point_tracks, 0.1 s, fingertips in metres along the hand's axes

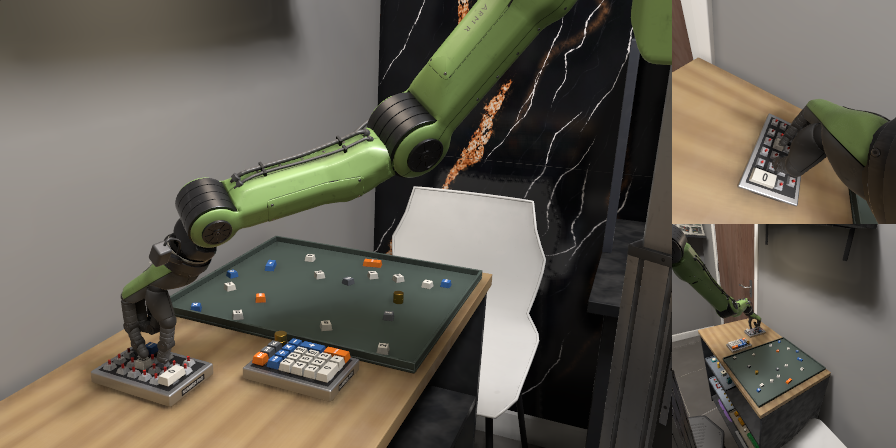R -250 173 923, 3 98 18, -84 -7 53, 11, tips 15 28 124, 16 65 125, 7 44 74, -10 40 66. Base. Camera 500, 1 -95 -31
0: (144.2, 264.1, 0.902)
1: (159.6, 351.8, 0.915)
2: (143.7, 348.0, 0.931)
3 thumb: (0.015, 0.028, 0.124)
4 index: (0.016, 0.065, 0.125)
5 middle: (0.007, 0.044, 0.074)
6 ring: (-0.010, 0.040, 0.066)
base: (0.000, 0.000, 0.000)

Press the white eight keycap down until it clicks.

0: (143.7, 259.6, 0.899)
1: (160.3, 347.7, 0.911)
2: (142.8, 343.6, 0.929)
3 thumb: (0.015, 0.027, 0.124)
4 index: (0.014, 0.069, 0.126)
5 middle: (0.007, 0.043, 0.074)
